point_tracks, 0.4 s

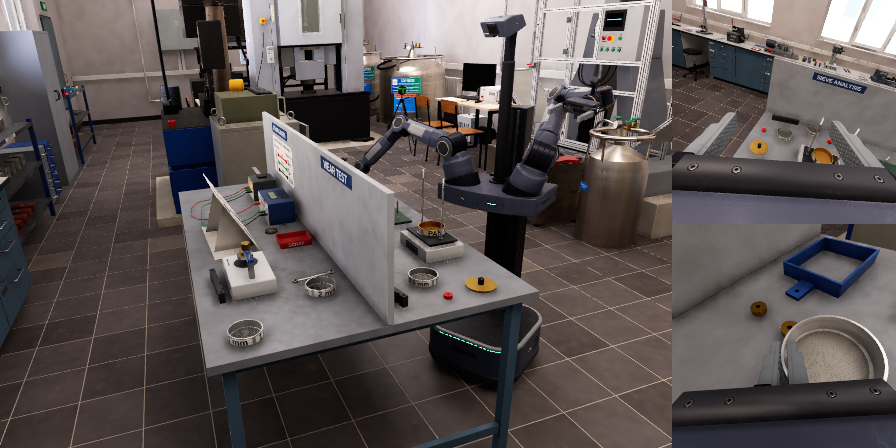R -26 -221 2780, -75 38 54, 42 -34 84, 7. L 829 -396 1784, -83 38 -40, -54 -39 75, 110. Base. Camera 848, -4 -93 -36
0: (346.7, 174.6, 2.716)
1: (329.4, 184.5, 2.769)
2: (331.4, 183.2, 2.791)
10: (585.0, 104.1, 1.831)
11: (548.6, 109.8, 1.832)
12: (580.3, 117.9, 1.735)
base: (0.000, 0.000, 0.000)

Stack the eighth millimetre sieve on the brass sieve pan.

0: (350.7, 170.3, 2.625)
1: (332.4, 180.9, 2.672)
2: (333.7, 179.9, 2.690)
10: (585.2, 104.2, 1.831)
11: (548.8, 109.8, 1.832)
12: (580.5, 118.0, 1.735)
